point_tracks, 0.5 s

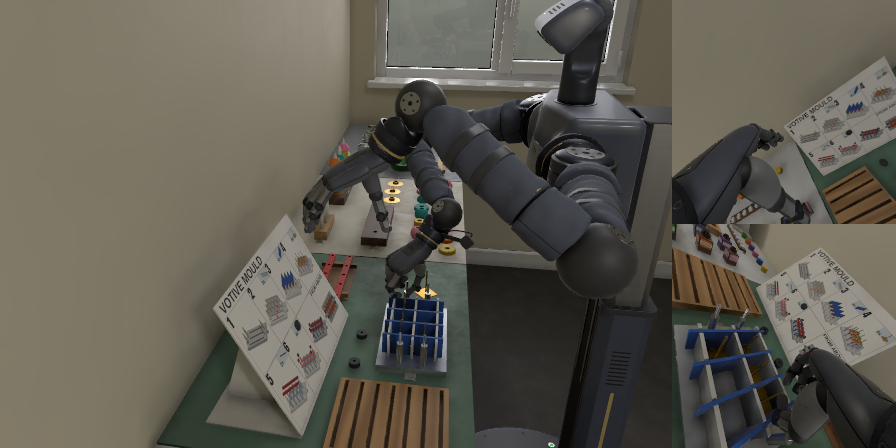R 158 172 1391, -8 91 40, -87 13 -48, 5, tips 18 32 106, 18 62 108, 6 43 74, -10 40 66, -22 40 58. L 21 -2 943, 1 91 41, 98 6 -16, 96, tips 15 12 123, 21 -106 124, 4 -106 125, -13 -107 122, -28 -104 102. Base. Camera 813, -1 -91 -41
0: (408.7, 250.5, 1.343)
1: (406.2, 295.0, 1.397)
2: (397.4, 297.0, 1.385)
3: (0.018, 0.032, 0.106)
4: (0.018, 0.062, 0.108)
5: (0.006, 0.043, 0.074)
6: (-0.010, 0.040, 0.066)
7: (-0.022, 0.040, 0.058)
10: (348.3, 149.8, 0.894)
11: (384.4, 224.3, 0.934)
12: (312.7, 219.7, 0.952)
13: (0.015, 0.012, 0.123)
14: (0.021, -0.106, 0.124)
15: (0.004, -0.106, 0.125)
16: (-0.013, -0.107, 0.122)
17: (-0.028, -0.104, 0.102)
base: (0.000, 0.000, 0.000)

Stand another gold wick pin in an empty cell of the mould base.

0: (380.7, 230.5, 1.397)
1: (379.7, 275.6, 1.445)
2: (369.7, 275.7, 1.439)
7: (-0.021, 0.039, 0.060)
10: (348.3, 149.7, 0.894)
11: (384.4, 224.2, 0.934)
12: (312.7, 219.6, 0.953)
